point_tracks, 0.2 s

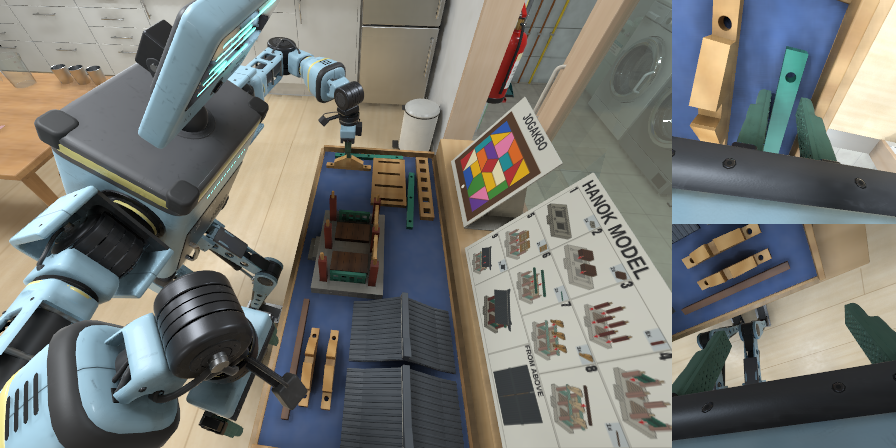R -117 223 437, 1 64 77, -28 74 -62, 110. L 44 -258 1098, 2 65 76, 9 -76 64, 26. Base. Camera 1506, -1 -65 -76
0: (229.4, 352.2, 0.345)
1: (271.1, 335.2, 0.477)
2: (230.6, 431.9, 0.397)
10: (347.7, 120.8, 1.006)
11: (347.6, 147.1, 1.112)
12: (346.8, 154.9, 1.083)
base: (0.000, 0.000, 0.000)

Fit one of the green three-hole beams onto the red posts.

0: (229.5, 352.2, 0.345)
1: (271.1, 335.2, 0.477)
2: (230.6, 431.9, 0.397)
10: (347.6, 122.1, 1.010)
11: (347.6, 148.2, 1.116)
12: (346.8, 156.1, 1.087)
